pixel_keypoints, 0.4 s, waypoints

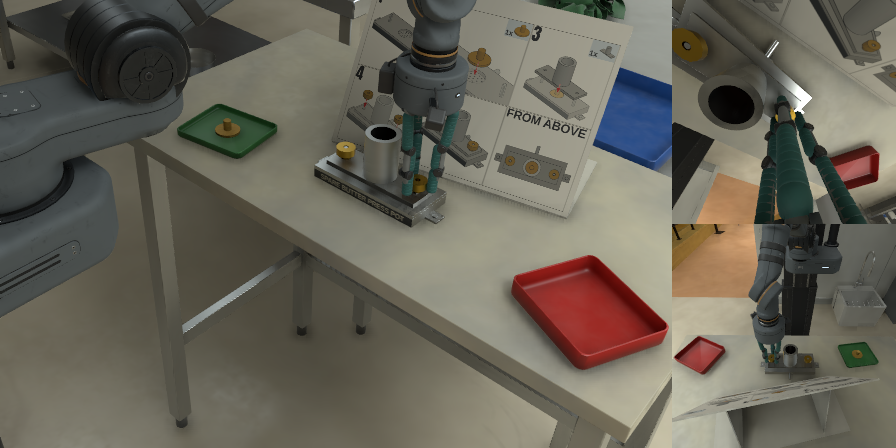R 125 -66 1196, -4 79 61, 74 -39 55, 29. Base. Camera 722, 4 -79 -61

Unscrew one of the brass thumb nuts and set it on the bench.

R589332500580440505580429495
